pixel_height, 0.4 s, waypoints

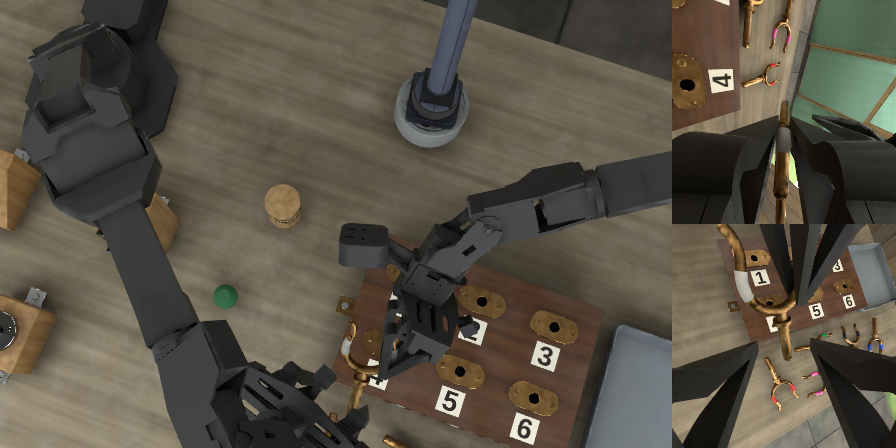R 11 774 -11, 47 86 19, 77 -30 -56, 47. L 58 777 25, -44 61 -66, -10 -76 -64, 10. Camera 961, 1 97 23, 100 -1 0

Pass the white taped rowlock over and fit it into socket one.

R339381204524508498518 L399339180523485500495
